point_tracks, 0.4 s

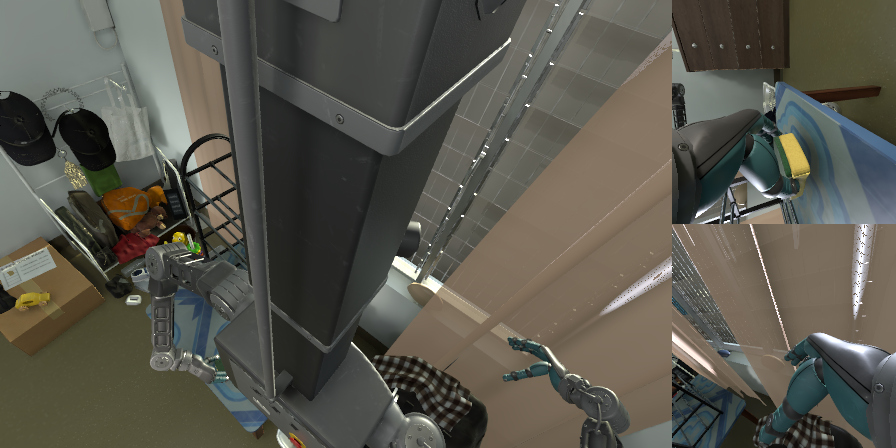R 459 354 952, -76 17 63, 45 -56 70, 96, tips 15 -12 123, 21 106 124, 4 106 125, -13 107 122. L -401 512 1310, 56 1 83, -63 -66 42, 48, tips 15 -15 124, 21 -78 125, 4 -78 125, -12 -70 122. Base. Camera 1794, 11 -63 -77
0: (562.0, 360.7, 0.876)
1: (506.8, 376.4, 0.911)
2: (511.9, 340.2, 0.992)
3: (0.015, -0.012, 0.123)
4: (0.021, 0.106, 0.124)
5: (0.004, 0.106, 0.125)
6: (-0.013, 0.107, 0.122)
10: (195.1, 375.8, 1.210)
11: (219.6, 356.7, 1.324)
12: (228.9, 372.2, 1.295)
13: (0.015, -0.015, 0.124)
14: (0.021, -0.078, 0.125)
15: (0.004, -0.078, 0.125)
16: (-0.012, -0.070, 0.122)
base: (0.000, 0.000, 0.000)

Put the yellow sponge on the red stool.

0: (562.0, 360.5, 0.876)
1: (506.7, 376.3, 0.911)
2: (511.8, 340.1, 0.992)
5: (0.004, 0.106, 0.126)
10: (201.5, 362.7, 1.195)
11: (231.1, 351.3, 1.297)
12: (235.1, 365.3, 1.269)
13: (0.015, -0.020, 0.124)
14: (0.021, -0.075, 0.125)
15: (0.004, -0.076, 0.125)
16: (-0.012, -0.071, 0.122)
